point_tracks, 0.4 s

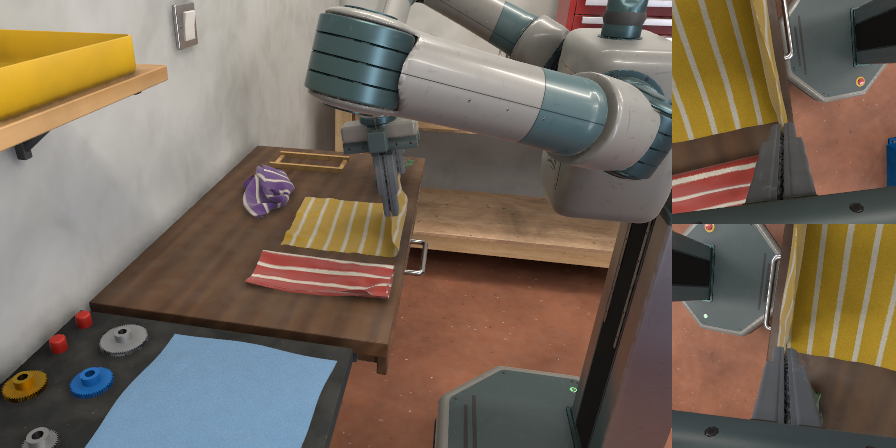R 137 -123 1198, 17 90 40, -96 7 26, 2. L 102 -29 1009, 17 90 40, 96 -7 -27, 2. Base. Camera 1333, 1 -89 -45
0: (390.2, 113.0, 1.150)
1: (402.5, 166.3, 1.195)
2: (392.6, 167.2, 1.201)
10: (381.2, 145.0, 0.960)
11: (396.3, 206.8, 1.006)
12: (384.5, 207.7, 1.012)
base: (0.000, 0.000, 0.000)

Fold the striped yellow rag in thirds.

0: (365.5, 124.0, 1.171)
1: (384.8, 174.4, 1.211)
2: (375.5, 176.5, 1.218)
10: (352.6, 157.6, 0.983)
11: (376.8, 215.8, 1.022)
12: (364.1, 218.2, 1.030)
